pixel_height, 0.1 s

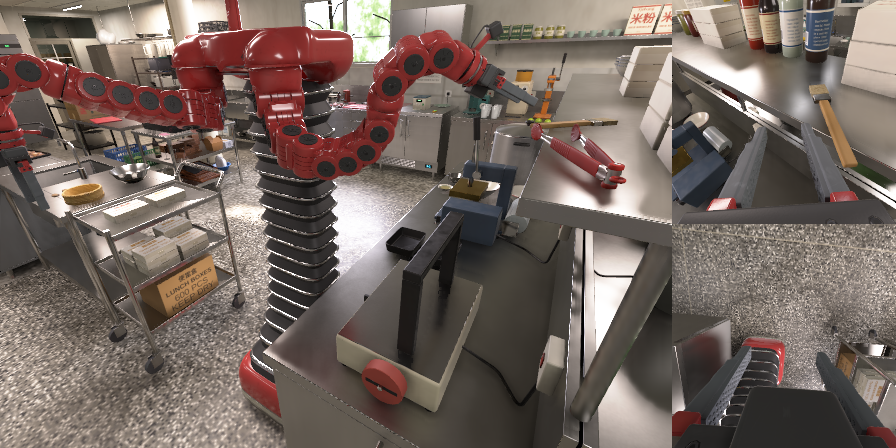R -754 309 746, 0 100 0, -83 0 56, 80. L 419 113 786, 89 43 12, 14 0 -99, 42. Camera 747, -1 47 88, 100 3 0

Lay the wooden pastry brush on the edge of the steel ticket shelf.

R036200437500500500500 L521098634500500501500
